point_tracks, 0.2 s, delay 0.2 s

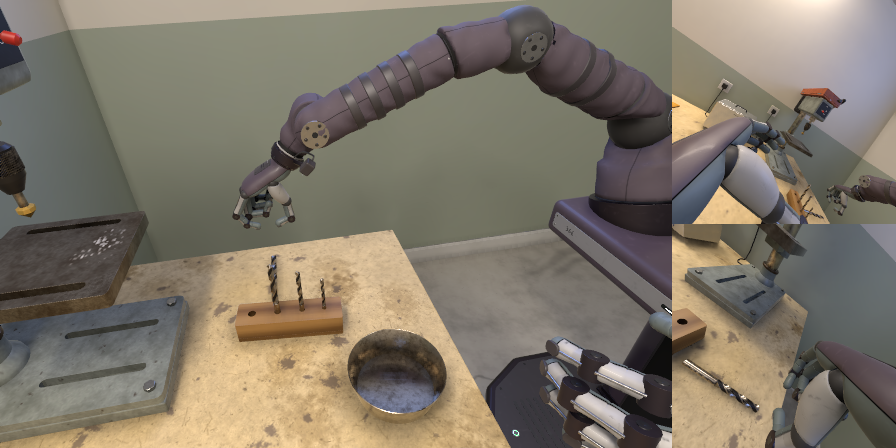R -140 10 796, 5 83 55, -99 12 -10, 14, tips 15 20 122, 15 64 123, 7 35 79, -9 32 70, -22 32 63. L 208 85 276, -46 -29 84, 88 -6 47, 114, tips 15 24 137, 21 -109 141, 4 -109 141, -13 -110 136, -28 -111 118. Camera 519, -4 -83 -55
0: (259.3, 176.3, 0.729)
1: (276.5, 226.8, 0.798)
2: (260.0, 228.8, 0.794)
3: (0.015, 0.020, 0.122)
4: (0.015, 0.064, 0.123)
5: (0.007, 0.035, 0.079)
6: (-0.009, 0.032, 0.070)
7: (-0.022, 0.032, 0.063)
10: (906.9, 481.4, 0.175)
11: (665.5, 323.1, 0.307)
12: (566.7, 360.6, 0.244)
13: (0.015, 0.024, 0.137)
14: (0.021, -0.109, 0.141)
15: (0.004, -0.109, 0.141)
16: (-0.013, -0.110, 0.136)
17: (-0.028, -0.111, 0.118)

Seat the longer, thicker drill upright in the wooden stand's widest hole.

0: (263.5, 211.3, 0.744)
1: (279.1, 258.1, 0.812)
2: (263.9, 260.1, 0.809)
3: (0.016, 0.021, 0.121)
4: (0.016, 0.063, 0.122)
5: (0.007, 0.035, 0.080)
10: (906.7, 481.6, 0.175)
11: (665.3, 323.4, 0.307)
12: (566.6, 360.8, 0.244)
